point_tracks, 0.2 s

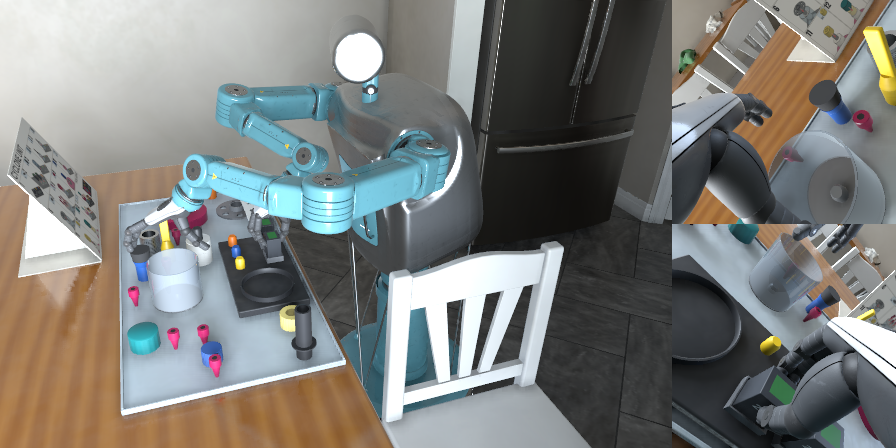R -157 35 1427, -2 85 52, -95 14 -26, 29, tips 15 23 124, 21 66 126, 4 67 126. L -362 57 1275, 0 87 49, 100 1 -3, 96, tips 15 33 110, 21 -126 110, 4 -127 111. Base. Camera 804, 0 -87 -49
0: (268.1, 194.1, 1.364)
1: (280.1, 236.0, 1.433)
2: (260.4, 239.0, 1.420)
3: (0.015, 0.023, 0.124)
4: (0.021, 0.066, 0.126)
5: (0.004, 0.067, 0.126)
10: (160.4, 199.7, 1.217)
11: (195.0, 249.5, 1.273)
12: (142.0, 248.7, 1.277)
13: (0.015, 0.033, 0.110)
14: (0.021, -0.126, 0.110)
15: (0.004, -0.127, 0.111)
base: (0.000, 0.000, 0.000)

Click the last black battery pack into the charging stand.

0: (268.1, 192.0, 1.362)
1: (277.1, 234.5, 1.429)
2: (263.3, 236.6, 1.420)
3: (0.017, 0.038, 0.122)
4: (0.021, 0.056, 0.123)
5: (0.005, 0.061, 0.124)
10: (160.5, 199.3, 1.216)
11: (195.1, 249.1, 1.273)
12: (142.1, 248.3, 1.276)
13: (0.015, 0.033, 0.109)
15: (0.005, -0.127, 0.111)
